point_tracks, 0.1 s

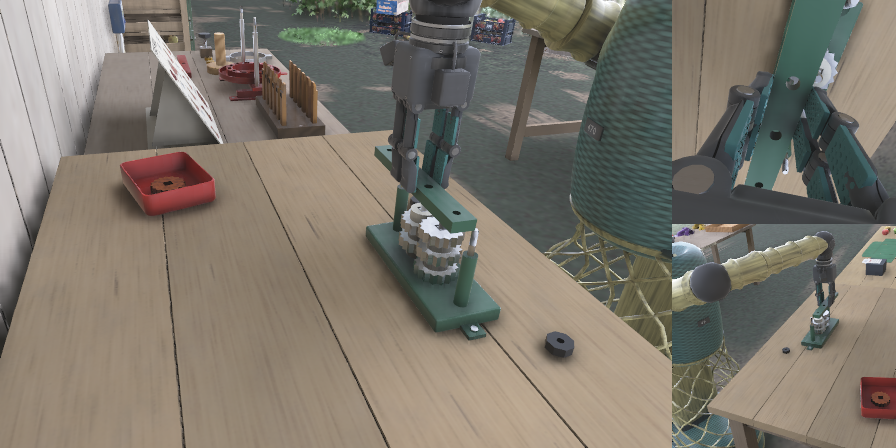R 104 -67 632, -5 86 50, 95 -11 29, 30. Base. Camera 418, 4 -86 -50
0: (433.6, 69.1, 0.572)
1: (400.8, 169.9, 0.625)
2: (437.4, 166.5, 0.639)
base: (0.000, 0.000, 0.000)

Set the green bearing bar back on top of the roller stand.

0: (451.4, 73.7, 0.582)
1: (429.8, 171.6, 0.640)
2: (444.1, 170.0, 0.646)
